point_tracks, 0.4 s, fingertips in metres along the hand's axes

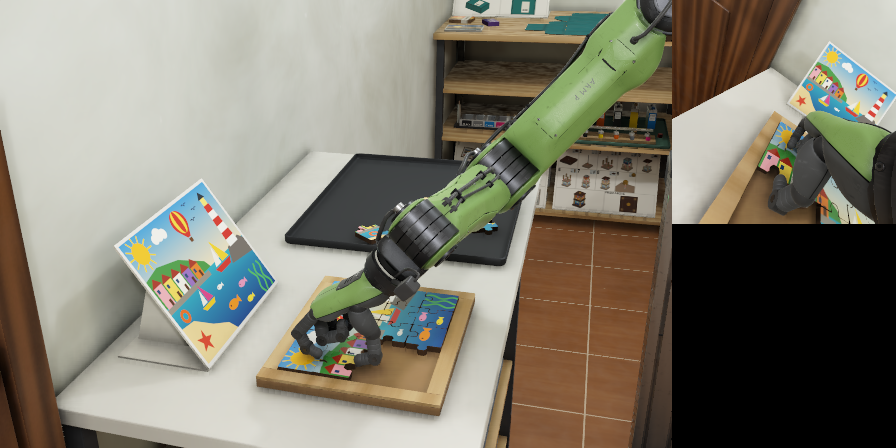R 3 186 1072, 0 92 38, -96 -11 27, 28, tips 17 18 107, 16 76 108, 7 45 63, -10 43 55. Base. Camera 623, -3 -91 -40
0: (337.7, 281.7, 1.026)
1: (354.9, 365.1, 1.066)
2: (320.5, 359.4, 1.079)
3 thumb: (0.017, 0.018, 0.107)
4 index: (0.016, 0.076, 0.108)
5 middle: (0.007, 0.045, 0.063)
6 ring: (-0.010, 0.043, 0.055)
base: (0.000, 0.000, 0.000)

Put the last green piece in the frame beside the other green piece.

0: (337.9, 281.5, 1.025)
1: (354.8, 364.9, 1.065)
2: (320.8, 359.3, 1.077)
3 thumb: (0.017, 0.017, 0.107)
4 index: (0.016, 0.077, 0.108)
